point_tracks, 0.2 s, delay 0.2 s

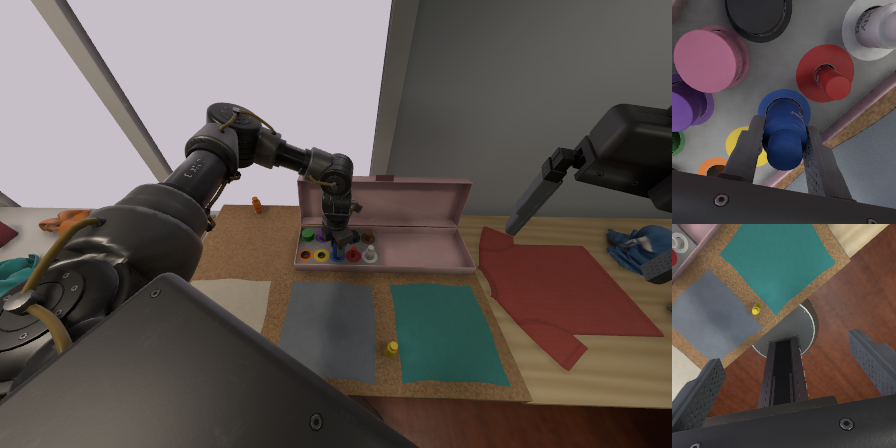R 255 20 232, 0 68 73, 87 37 -34, 110. L 4 81 739, 0 68 73, 48 64 -60, 34. Base. Head 30 47. Camera 1463, 0 -68 -73
0: (732.0, 127.4, 0.144)
1: (510.3, 219.9, 0.254)
2: (667.6, 270.2, 0.210)
10: (336.0, 222.8, 0.651)
11: (340.1, 253.5, 0.723)
12: (332.2, 242.0, 0.755)
base: (0.000, 0.000, 0.000)
head: (0.525, 0.819)

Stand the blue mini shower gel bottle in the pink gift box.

0: (732.4, 127.5, 0.144)
1: (510.4, 220.0, 0.254)
2: (667.8, 270.4, 0.209)
10: (336.2, 225.0, 0.658)
11: (339.7, 254.5, 0.732)
12: (332.8, 244.3, 0.760)
head: (0.524, 0.821)
